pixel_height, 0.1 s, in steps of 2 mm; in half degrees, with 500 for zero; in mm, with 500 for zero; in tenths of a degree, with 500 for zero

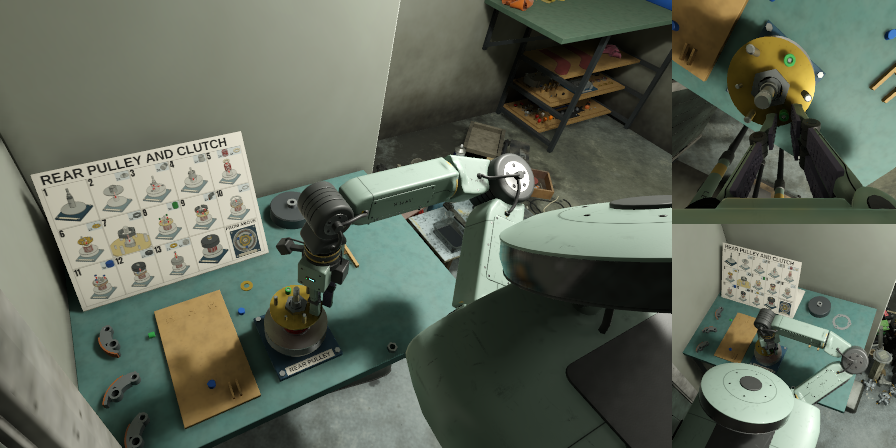R 17 721 503, 0 100 0, 42 0 91, 17. Base. Camera 1699, 5 71 71, 100 -7 0

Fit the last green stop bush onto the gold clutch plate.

R318301490
